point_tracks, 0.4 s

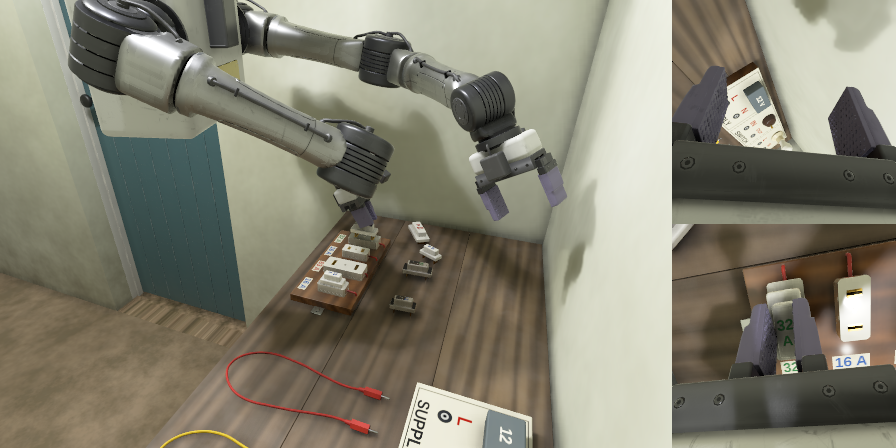R 77 -12 1027, 45 85 26, -38 45 -81, 17. L 299 -33 648, 42 90 6, 56 -21 -80, 86. Base. Camera 570, -1 -88 -48
0: (344.6, 175.6, 0.995)
1: (368.2, 214.9, 1.042)
2: (363.5, 221.5, 1.012)
10: (494.5, 132.3, 0.641)
11: (558.6, 193.1, 0.605)
12: (495.6, 210.2, 0.690)
base: (0.000, 0.000, 0.000)

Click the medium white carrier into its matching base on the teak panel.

0: (343.7, 179.5, 1.001)
1: (366.4, 219.8, 1.040)
2: (363.9, 223.4, 1.024)
10: (494.7, 131.9, 0.641)
11: (558.8, 192.7, 0.605)
12: (495.8, 209.8, 0.690)
